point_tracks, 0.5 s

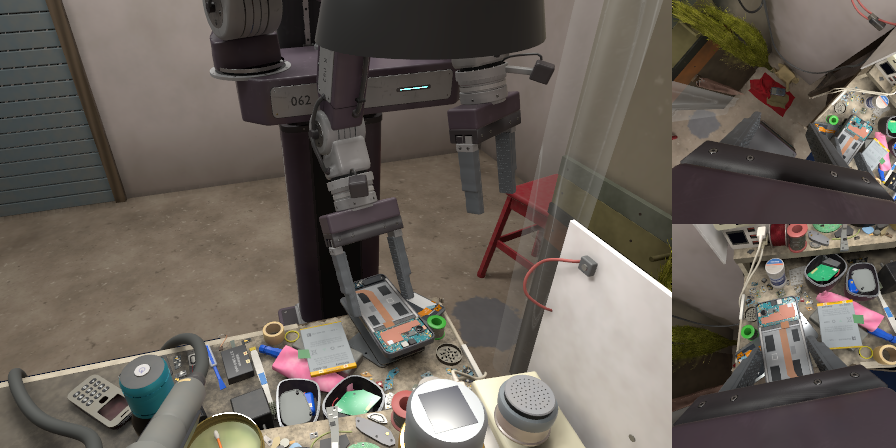R 68 113 671, 25 97 5, -92 26 -28, 77. L 239 -44 681, 20 91 36, -75 38 -54, 78. Camera 504, -4 -84 -53
0: (359.9, 221.3, 0.664)
1: (407.8, 288.6, 0.684)
2: (350.5, 308.1, 0.657)
10: (484.2, 115.9, 0.638)
11: (472.0, 205.4, 0.655)
12: (507.8, 183.4, 0.708)

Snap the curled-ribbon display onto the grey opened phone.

0: (357.5, 222.1, 0.674)
1: (401.8, 289.5, 0.692)
2: (351.3, 306.6, 0.668)
10: (484.1, 115.8, 0.638)
11: (472.0, 205.4, 0.655)
12: (507.8, 183.4, 0.708)
